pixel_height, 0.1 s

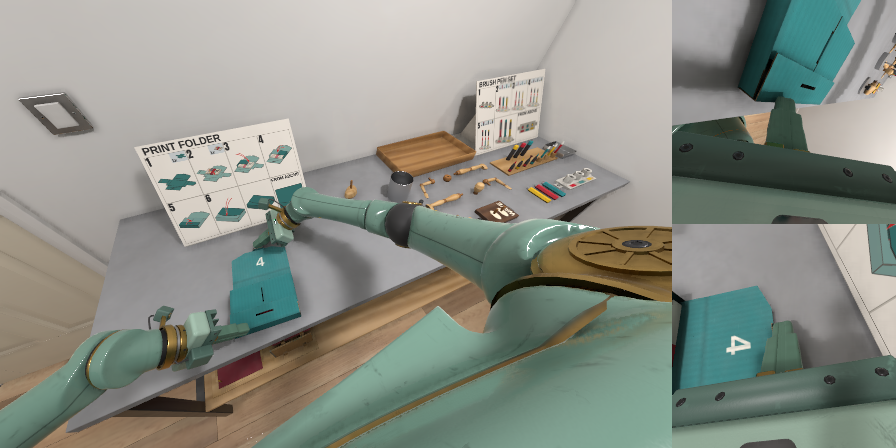R -240 562 403, -76 61 -21, -32 -7 94, 0. L -211 536 148, 61 69 38, 56 -72 41, 0. Base. Camera 582, 0 76 65, 100 0 0

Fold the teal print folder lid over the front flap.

R257244015 L241330042499500500500 B500500500
